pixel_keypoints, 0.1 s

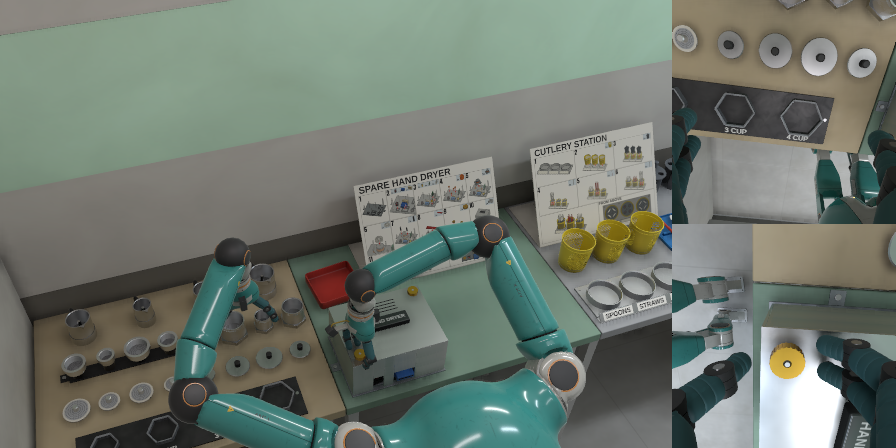R 56 306 1657, 1 74 67, -42 -61 67, 50, tips 0 -34 145, 12 33 146, -12 34 146. L -212 236 1610, 1 74 68, 92 -27 28, 126, tips 0 75 145, 12 -74 147, -12 -74 147. Base. Camera 2346, -1 -74 -68

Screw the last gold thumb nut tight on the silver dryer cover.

R523634491530702490516666493t500500500i500500500m500500500
